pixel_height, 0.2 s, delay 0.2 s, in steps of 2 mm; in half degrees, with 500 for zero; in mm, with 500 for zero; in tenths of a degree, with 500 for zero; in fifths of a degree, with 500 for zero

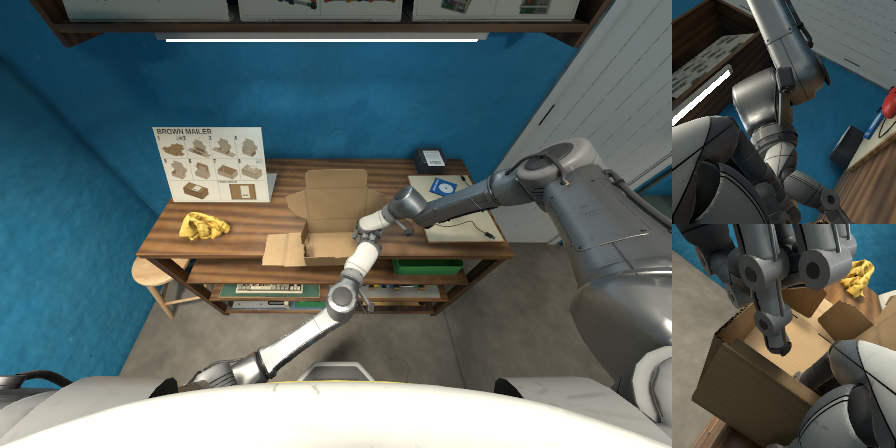R 113 704 452, 0 100 0, -100 0 -1, 9, tips 17 39 133, 25 63 134, 7 65 134, -11 65 131. L 106 623 393, 11 61 78, -52 71 -48, 0, tips 22 -48 87, 19 -51 134, 7 -47 81, -11 -43 71. Base. Head 0 52. Camera 1543, 0 79 61, 100 0 0

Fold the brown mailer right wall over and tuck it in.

R365242420500500500499t498500501i500500500m500500501r500501500 L367244460t500500500i500500500m500500500r500500500 B500500500
